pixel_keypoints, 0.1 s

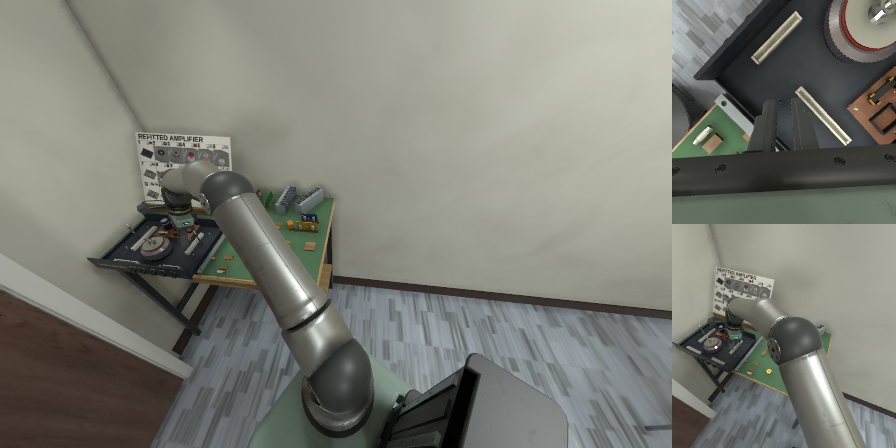R -534 58 784, -24 82 51, -69 -52 51, 14. Camera 688, 0 -71 -70

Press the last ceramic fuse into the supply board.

R346484481355531489350524485
